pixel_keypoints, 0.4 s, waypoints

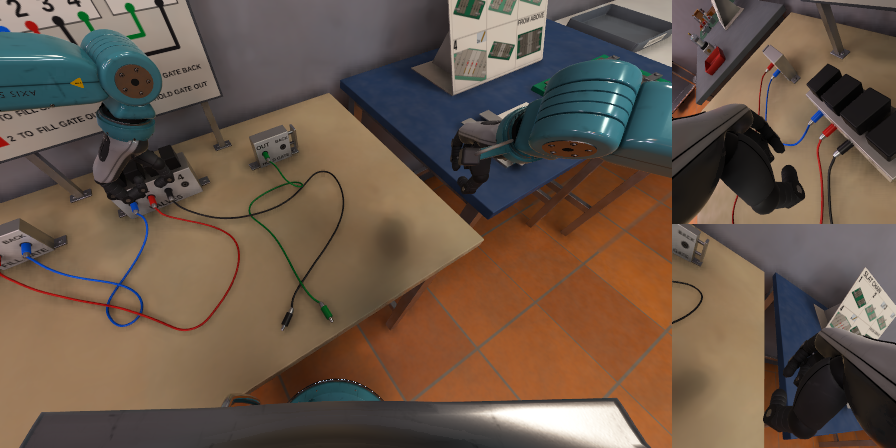R 213 -80 473, 0 56 83, -1 -83 56, 10, tips 17 29 106, 18 65 107, 6 44 74. L -334 -57 501, 15 48 86, 84 -52 15, 11, tips 17 -29 106, 17 -66 108, 7 -44 74. Base. Head -1 56. Camera 493, 0 -56 -83

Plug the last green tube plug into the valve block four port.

R596354539582449531571429531t500499500i500500500m500500499 L260382501328445501311460500t500501500i500500500m500500500 B500500500 E501499
